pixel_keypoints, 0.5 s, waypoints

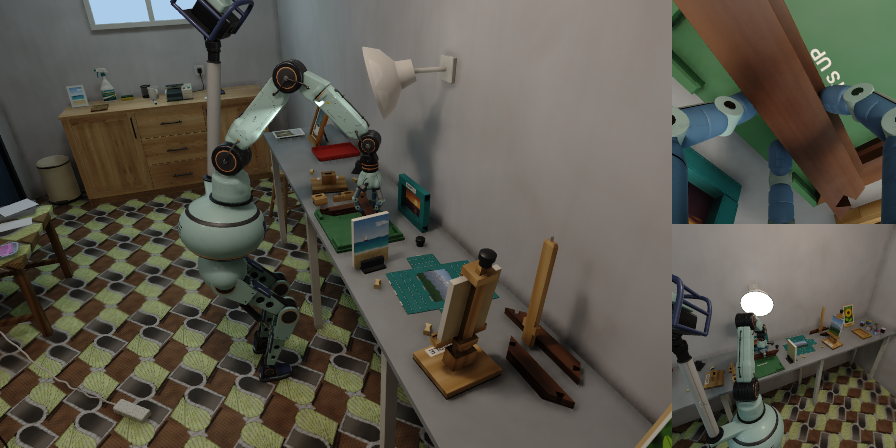R 128 -61 1642, 4 89 46, -66 -32 68, 43, tips 0 -28 145, 31 18 147, -22 9 144. Base. Camera 1655, -4 -87 -49

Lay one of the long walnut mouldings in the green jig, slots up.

R536437497538485502528479493t500505499i486491495m507500498 B500500500
